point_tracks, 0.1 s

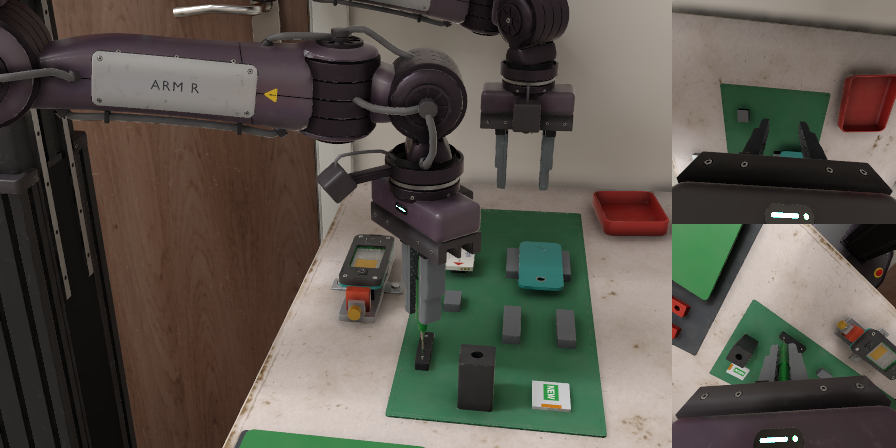R 83 77 832, 3 90 43, -49 -36 80, 13. L 240 -59 1120, 4 90 43, 98 5 -20, 42. Base. Camera 496, -4 -90 -42
0: (423.0, 187.8, 0.781)
1: (431.8, 310.9, 0.819)
2: (412.1, 296.1, 0.846)
10: (527.0, 86.8, 1.069)
11: (546.2, 178.4, 1.114)
12: (497.1, 176.4, 1.126)
base: (0.000, 0.000, 0.000)

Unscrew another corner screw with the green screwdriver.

0: (423.0, 186.7, 0.781)
1: (427.9, 307.1, 0.824)
2: (415.8, 298.0, 0.840)
10: (527.0, 86.8, 1.069)
11: (546.3, 178.4, 1.114)
12: (497.2, 176.3, 1.126)
